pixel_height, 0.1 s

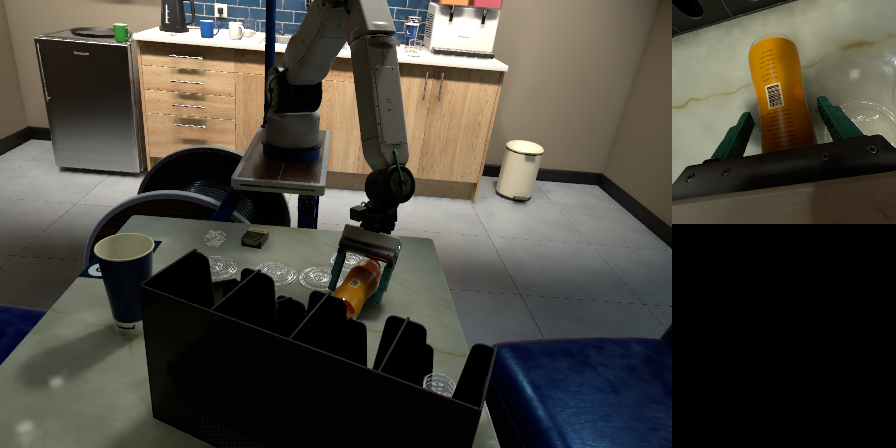R 81 547 818, -26 77 -59, -92 0 40, 83. Camera 576, 4 44 90, 100 -8 0

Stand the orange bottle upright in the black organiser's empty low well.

R354290030500499500460
